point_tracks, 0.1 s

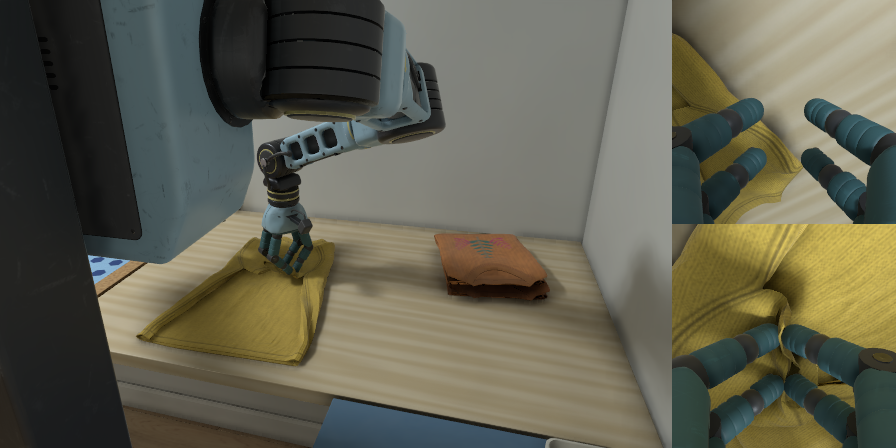R -98 81 973, 0 91 40, -83 23 -51, 0, tips 19 -9 128, 19 6 127, -19 7 128, -19 -8 128. L -264 -20 1019, 2 92 39, -61 -29 74, 24, tips 19 20 131, 19 -20 131, -19 -20 131, -19 20 131. Base. Camera 465, -2 -93 -38
0: (283.2, 207.8, 0.924)
1: (290.4, 262.3, 0.978)
2: (281.6, 265.0, 0.968)
3: (0.019, -0.009, 0.128)
4: (0.019, 0.006, 0.127)
5: (-0.019, 0.007, 0.128)
6: (-0.019, -0.008, 0.128)
10: (201.4, 157.6, 0.973)
11: (204.3, 210.7, 1.035)
12: (213.1, 216.6, 1.003)
13: (0.019, 0.020, 0.131)
14: (0.019, -0.020, 0.131)
15: (-0.019, -0.020, 0.131)
16: (-0.019, 0.020, 0.131)
base: (0.000, 0.000, 0.000)

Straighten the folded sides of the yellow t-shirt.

0: (284.6, 202.0, 0.920)
1: (292.2, 257.3, 0.973)
2: (283.2, 259.9, 0.963)
3: (0.019, 0.015, 0.113)
4: (0.019, -0.026, 0.102)
5: (-0.019, -0.028, 0.101)
6: (-0.019, 0.026, 0.101)
10: (201.4, 157.6, 0.973)
11: (204.3, 210.6, 1.035)
12: (213.2, 216.6, 1.003)
